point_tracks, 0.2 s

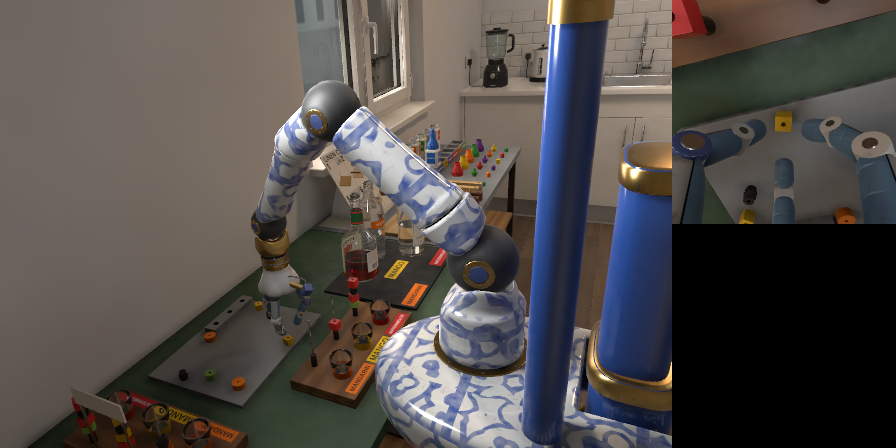R -115 226 1125, 10 91 39, -94 21 -26, 35, tips 0 -26 147, 22 13 147, -22 13 147. Base. Camera 707, -9 -92 -39
0: (277.0, 275.8, 1.078)
1: (296.3, 318.3, 1.133)
2: (272.9, 324.7, 1.118)
3: (0.000, -0.026, 0.147)
4: (0.022, 0.013, 0.147)
5: (-0.022, 0.013, 0.147)
base: (0.000, 0.000, 0.000)

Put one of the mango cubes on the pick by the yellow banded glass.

0: (277.2, 276.8, 1.079)
1: (296.1, 319.2, 1.133)
2: (272.7, 325.5, 1.119)
3: (0.000, -0.025, 0.146)
4: (0.023, 0.013, 0.147)
5: (-0.022, 0.012, 0.147)
